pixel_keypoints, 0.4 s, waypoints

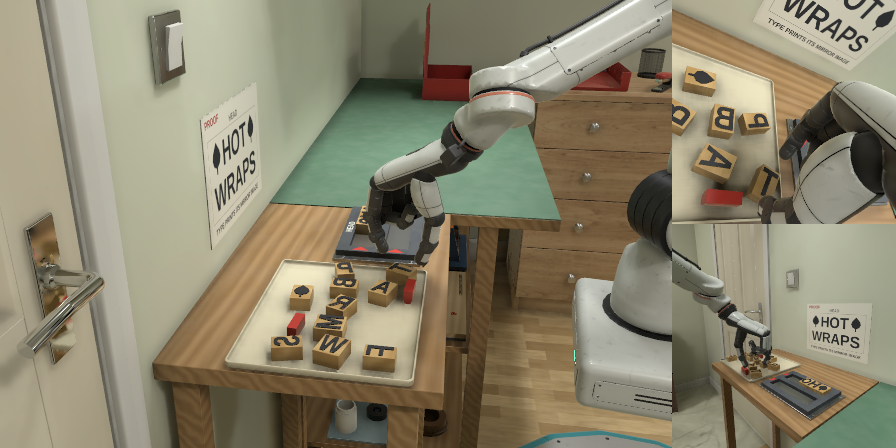R 106 39 1065, 0 92 40, -81 -24 54, 30, tips 21 31 177, 21 103 178, 9 62 105, -14 57 94, -30 55 84. Base. Camera 1320, -1 -92 -39

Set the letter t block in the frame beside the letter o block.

R566459513579568510550555513t500500500i500500501m500500500r500500500l500500500 B500500500
